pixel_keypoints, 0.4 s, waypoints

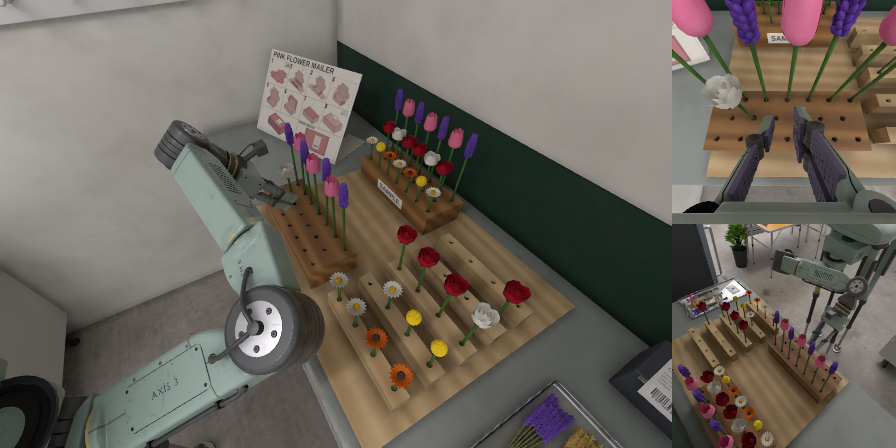R -124 -66 708, 58 27 76, 48 64 -60, 24. Base. Camera 645, -2 -68 -74

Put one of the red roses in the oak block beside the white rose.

R449491383484505401494526397 B500500500
